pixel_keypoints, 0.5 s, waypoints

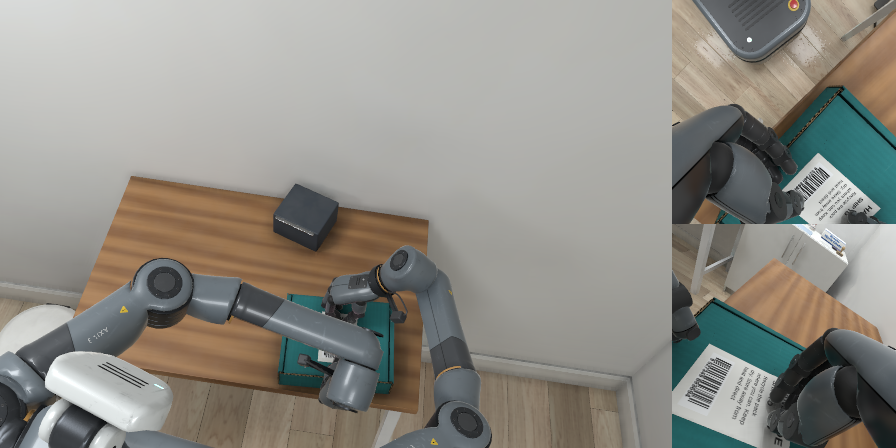R 12 199 1400, -13 65 75, -97 -23 3, 6, tips 16 36 123, 24 58 124, 6 58 124, -14 58 121. L 2 278 1309, 10 -40 91, 26 -87 -41, 17, tips 17 -30 124, 25 -63 125, 6 -63 124, -14 -63 121. Base. Camera 1323, 8 -59 -81

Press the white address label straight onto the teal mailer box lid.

R513590501512642501498637501t501500500i500500500m500503502r500500500 L493767491503688488496727496t500516500i502484500m500484500r499487500 B500500500
